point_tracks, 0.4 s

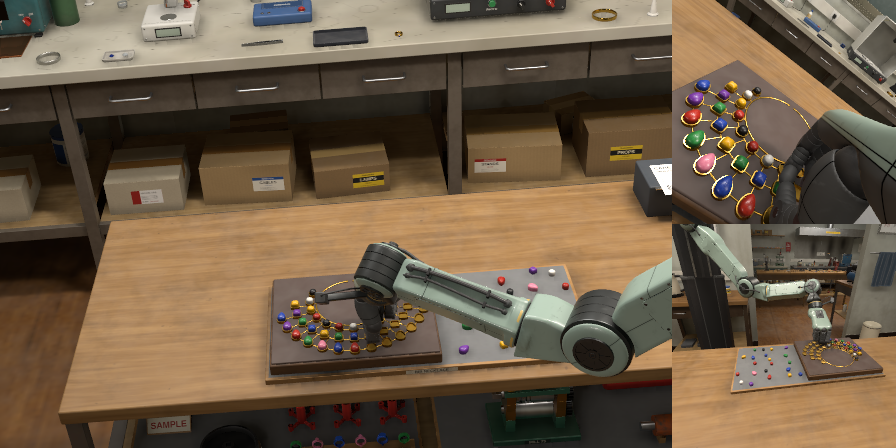R 63 193 1812, 6 83 56, -1 -56 83, 0, tips 22 47 126, 26 62 128, 8 52 83, -13 48 73. Camera 1216, -7 -83 -56
0: (367.9, 278.3, 1.744)
1: (370.8, 336.1, 1.803)
2: (370.4, 328.7, 1.820)
3: (0.022, 0.047, 0.126)
4: (0.026, 0.062, 0.128)
5: (0.008, 0.052, 0.083)
6: (-0.013, 0.048, 0.073)

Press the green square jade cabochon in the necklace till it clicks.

0: (372.8, 276.4, 1.749)
1: (376.6, 334.3, 1.807)
2: (376.7, 326.9, 1.824)
3: (0.023, 0.047, 0.126)
4: (0.025, 0.065, 0.128)
5: (0.008, 0.053, 0.083)
6: (-0.013, 0.048, 0.074)
